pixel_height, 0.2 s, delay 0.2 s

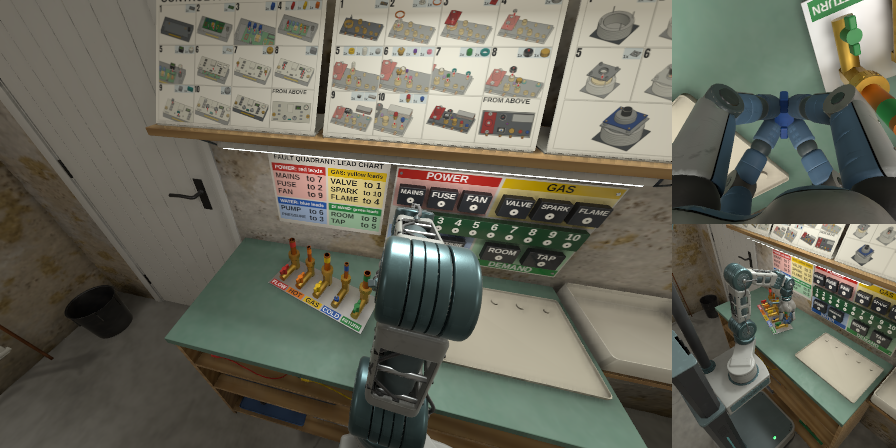R 164 592 419, 1 100 0, 13 0 99, 12, tips 0 -16 156, 16 0 157, 0 16 156, -16 0 157. Base. Camera 735, 0 61 79, 100 0 0

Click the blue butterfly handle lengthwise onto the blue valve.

R359280166500475501488t500512494i479500487m500480488r521500487 B500500500
